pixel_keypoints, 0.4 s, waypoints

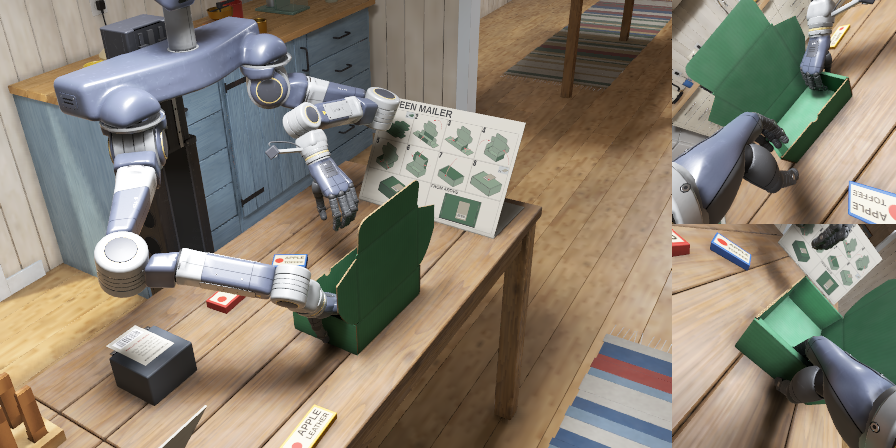R -18 235 1461, 10 86 50, 50 -48 72, 4, tips 17 43 123, 22 62 125, 4 62 123, -13 60 121, -27 62 109. L -13 -10 1616, 6 86 51, -58 -39 72, 41, tips 15 -19 125, 21 -75 125, 4 -75 125, -12 -76 121, -28 -78 109. Base. Camera 959, -6 -86 -50

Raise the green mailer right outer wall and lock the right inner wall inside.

R485592500487670498495655502t500495500i502505500m500505500r500505500l500505500 L490423500487486498500499502t500500500i500500500m500500500r500500500l500500500 B500500500
